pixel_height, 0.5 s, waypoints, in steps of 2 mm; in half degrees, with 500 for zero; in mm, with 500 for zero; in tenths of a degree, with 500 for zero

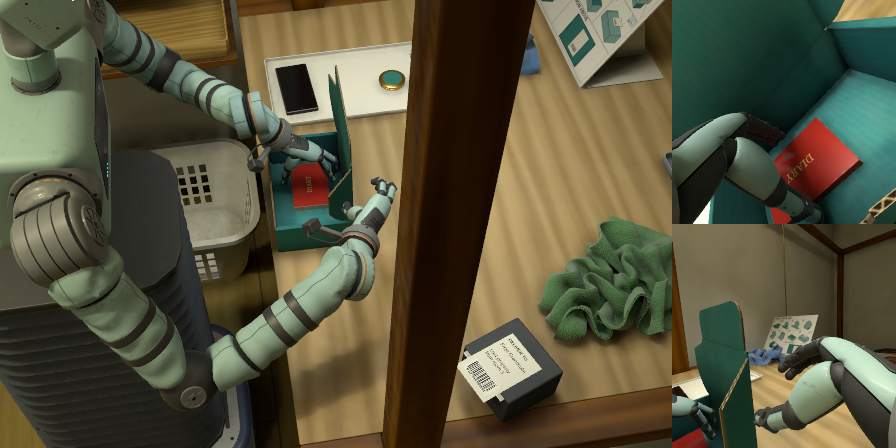R 31 1110 915, -24 53 82, 80 -36 47, 48, tips 13 9 105, 18 70 105, 4 70 105. L -69 1250 1075, 0 100 1, -99 1 -13, 81, tips 12 8 104, 18 -86 105, 3 -87 105. Base. Camera 2082, -1 79 61, 100 1 0

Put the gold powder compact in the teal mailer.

R361195486500500500501t500500500i500500499m500500500 L300129455499487501500t500500500i500499500m500500500 B500500500
